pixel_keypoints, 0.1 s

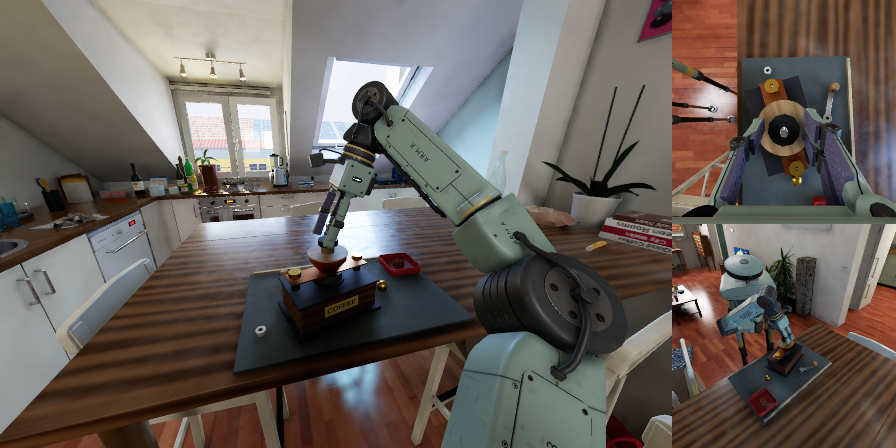R -17 19 454, -36 90 22, -23 -32 92, 49. Base. Head 13 19. Camera 352, 0 -95 -32

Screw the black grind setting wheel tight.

R513429487491521514491506493 B500500500
